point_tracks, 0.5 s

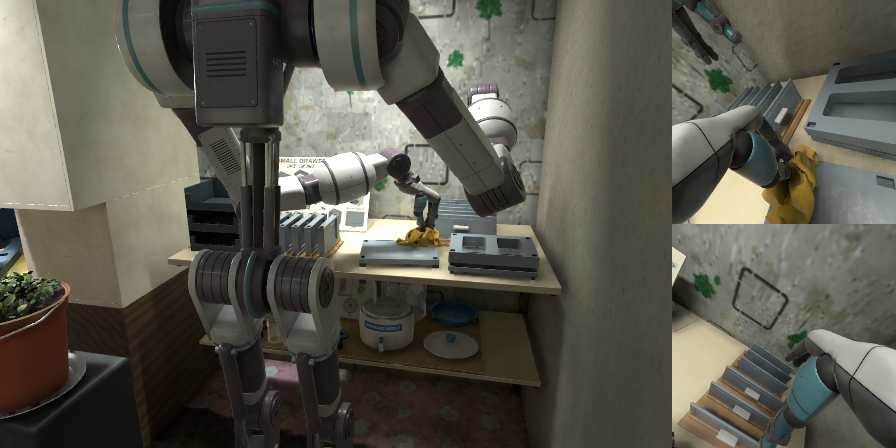R 457 -200 1556, 3 96 27, 26 -26 93, 119, tips 21 -14 152, 30 130 154, 6 130 155. L 292 11 1501, 3 96 26, -84 17 -52, 0, tips 21 -47 153, 31 -64 155, 6 -62 153. Base. Camera 1253, -3 -96 -27
0: (471.9, 127.7, 1.524)
1: (470.2, 166.9, 1.492)
2: (469.8, 161.0, 1.621)
3: (0.021, -0.014, 0.152)
4: (0.030, 0.130, 0.154)
5: (0.006, 0.130, 0.155)
10: (425.1, 190.2, 1.470)
11: (422.1, 226.8, 1.496)
12: (426.7, 225.8, 1.506)
13: (0.021, -0.047, 0.153)
14: (0.031, -0.064, 0.155)
15: (0.006, -0.062, 0.153)
base: (0.000, 0.000, 0.000)

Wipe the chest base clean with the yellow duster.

0: (472.0, 127.8, 1.524)
1: (470.3, 167.0, 1.491)
2: (469.9, 161.1, 1.620)
10: (424.7, 198.1, 1.476)
11: (421.9, 234.5, 1.502)
12: (426.4, 233.4, 1.513)
13: (0.026, -0.084, 0.136)
14: (0.028, -0.039, 0.143)
15: (0.007, -0.054, 0.148)
